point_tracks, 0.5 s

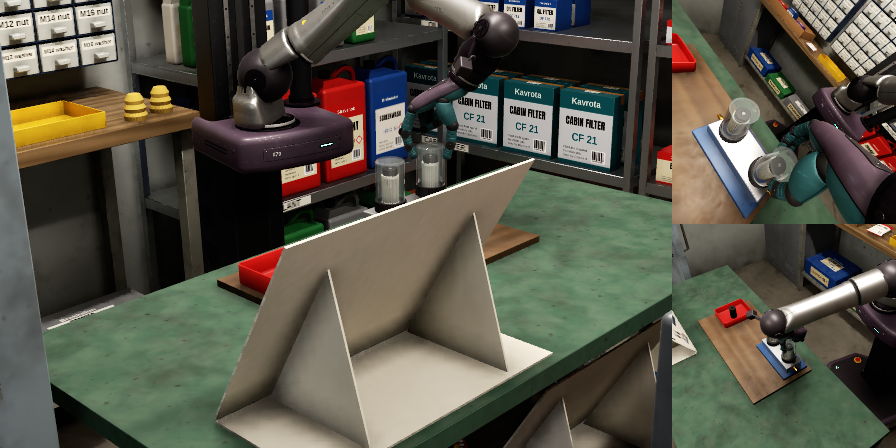R 167 -129 1787, 4 95 32, -92 -10 38, 44, tips 14 16 124, 24 75 125, 6 75 125, -10 43 56, -22 42 51. Base. Camera 629, -3 -94 -34
0: (428.5, 83.5, 1.748)
1: (446.1, 151.5, 1.775)
2: (411.8, 149.0, 1.799)
3: (0.014, 0.016, 0.124)
4: (0.024, 0.075, 0.125)
5: (0.006, 0.075, 0.125)
6: (-0.010, 0.043, 0.056)
7: (-0.022, 0.042, 0.051)
base: (0.000, 0.000, 0.000)

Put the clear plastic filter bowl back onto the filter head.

0: (429.0, 84.0, 1.747)
1: (442.3, 151.9, 1.777)
2: (416.0, 149.4, 1.798)
3: (0.015, 0.021, 0.124)
4: (0.023, 0.072, 0.125)
5: (0.006, 0.073, 0.125)
